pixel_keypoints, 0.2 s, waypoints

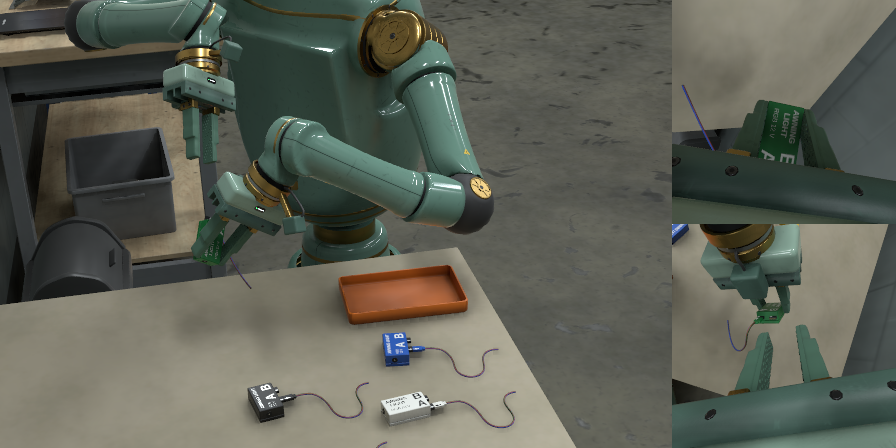R -198 -105 1652, 6 97 -22, -59 -15 -80, 26. L -183 41 1638, -62 72 32, -69 -30 -66, 34. Camera 939, -4 -89 -46

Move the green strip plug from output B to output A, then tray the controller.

R363278499376397499355388499 L444436502383516506407534499
